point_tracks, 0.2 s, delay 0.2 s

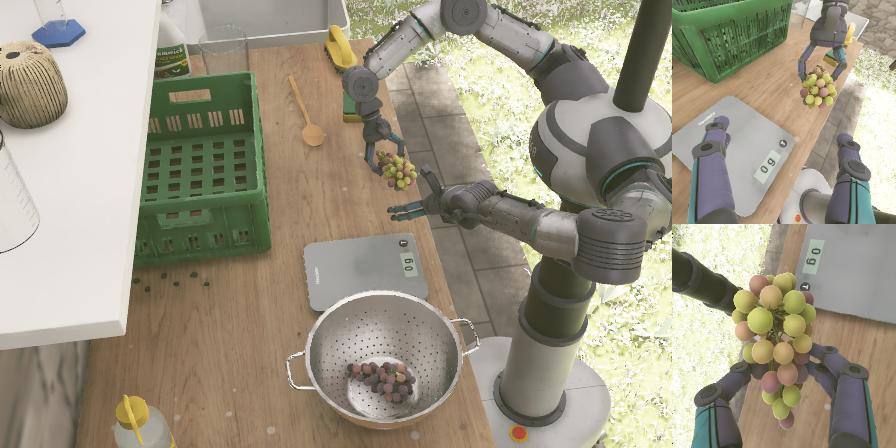R 103 -115 1366, 34 84 41, -88 44 -18, 36, tips 0 -28 96, 8 23 97, -8 18 97. L 138 -42 1214, -44 -7 90, 79 -51 34, 83, tips 0 50 96, 8 -49 97, -8 -49 96. Camera 1027, -4 -70 -71
0: (367.9, 108.1, 1.317)
1: (400.3, 158.1, 1.371)
2: (375.2, 170.4, 1.361)
3: (0.000, -0.028, 0.096)
4: (0.008, 0.023, 0.097)
5: (-0.008, 0.018, 0.097)
10: (455.4, 201.8, 1.107)
11: (436.4, 183.9, 1.232)
12: (391.8, 213.7, 1.196)
13: (0.000, 0.050, 0.096)
14: (0.008, -0.049, 0.097)
15: (-0.008, -0.049, 0.096)

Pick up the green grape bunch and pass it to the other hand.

0: (361.2, 113.9, 1.267)
1: (394.6, 164.0, 1.324)
2: (376.6, 175.1, 1.316)
3: (0.000, -0.020, 0.095)
4: (0.008, 0.016, 0.096)
5: (-0.008, 0.010, 0.095)
10: (455.5, 192.9, 1.132)
11: (439.2, 169.4, 1.254)
12: (392.9, 196.4, 1.223)
